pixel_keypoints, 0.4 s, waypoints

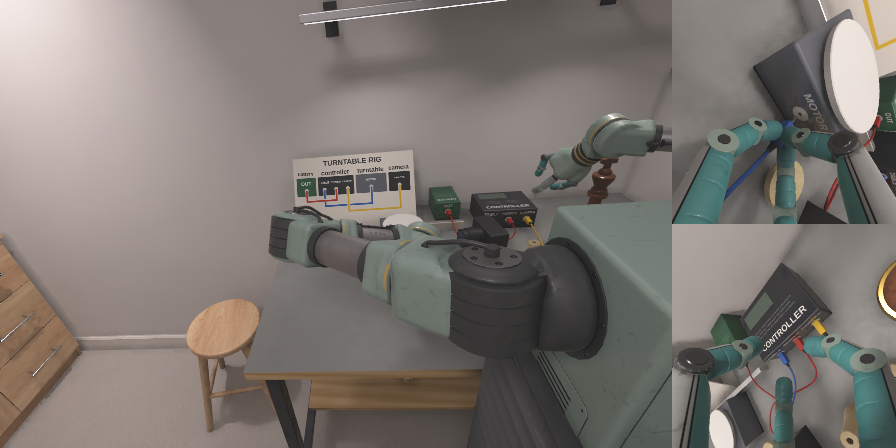R 591 -118 933, -3 30 95, 19 94 -29, 44, tips 0 -30 147, 26 15 147, -26 15 147. L 206 86 950, 9 19 98, -6 -98 19, 3, tips 0 5 143, 11 -4 145, -11 -4 145. Base. Camera 629, -10 -85 -51

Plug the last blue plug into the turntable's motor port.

R735407500700420501710454499t500500500i500500500m500500500 L575532513569531512570548510t500498499i468506477m531506478
